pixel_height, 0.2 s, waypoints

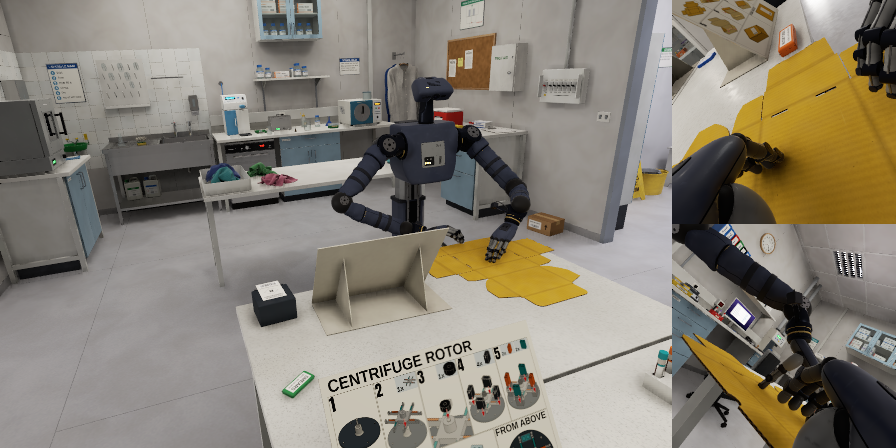R 482 710 1659, 69 66 -30, 61 -75 -26, 52, tips 16 13 125, 21 80 125, 4 81 125, -12 81 122, -28 82 109. L 612 711 1538, -5 100 1, 78 3 63, 96, tips 15 13 123, 21 -104 125, 4 -105 125, -13 -107 122, -28 -104 102. Base. Camera 726, -2 34 94, 100 5 0

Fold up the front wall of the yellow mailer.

R456240036503506505499t500501500i500500500m500501500r500501500l500500500 L495256003504500498500t501498500i500498500m498495501r500501500l500500500 B500500500
